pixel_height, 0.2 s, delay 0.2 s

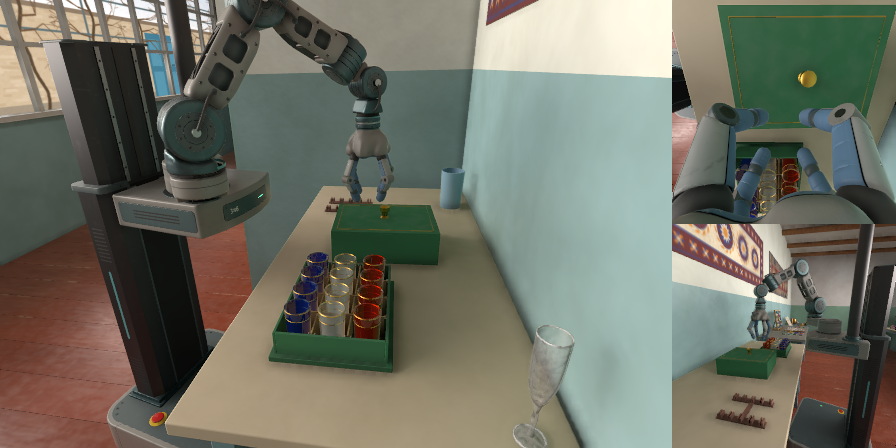R 78 294 913, 3 100 -1, 61 -2 -79, 62, tips 0 -41 158, 40 0 158, 0 40 157, -40 0 157. Base. Camera 481, -1 39 92, 100 2 0

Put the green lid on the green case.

R383191165500499503501t500500500i500500500m500500500r500500500
